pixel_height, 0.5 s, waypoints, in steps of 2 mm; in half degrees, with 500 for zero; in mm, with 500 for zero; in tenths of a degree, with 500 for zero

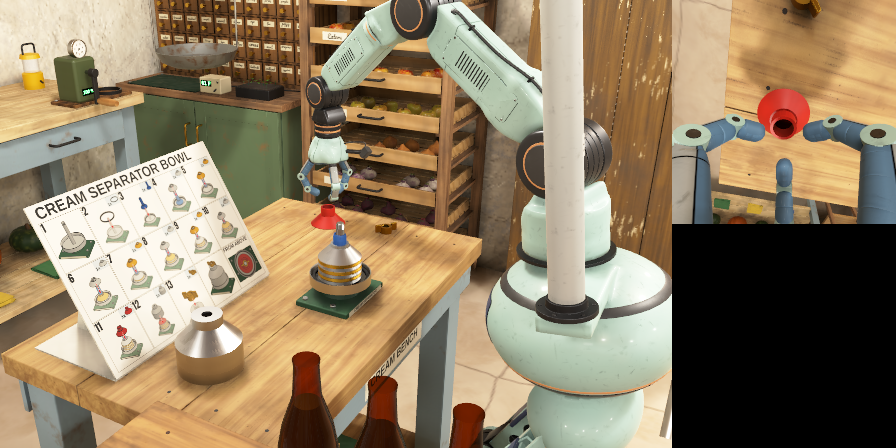R -20 591 1565, 1 100 0, -70 0 -71, 43, tips 0 -30 133, 25 15 133, -25 15 133. Base. Camera 1480, 0 39 92, 100 0 0

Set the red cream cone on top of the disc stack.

R326213422501500501488t500507500i494496500m506496500 B500500500
